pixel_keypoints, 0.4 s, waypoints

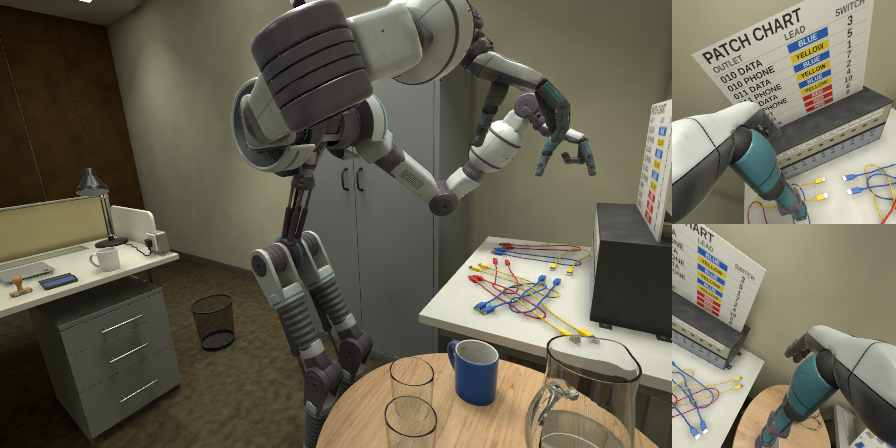R 366 -178 674, 8 97 24, 80 8 -59, 119, tips 21 -14 152, 30 130 154, 6 130 154. L 733 -169 1059, -3 100 9, -81 -7 58, 83, tips 22 12 152, 21 -127 153, 8 -54 93. Base. Camera 1251, -7 -97 -24

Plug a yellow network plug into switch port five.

R682274497641371498719365498t500500500i500500500m500500500 L718418579702466542729467558t500483501i500516501m500500500 B501501500
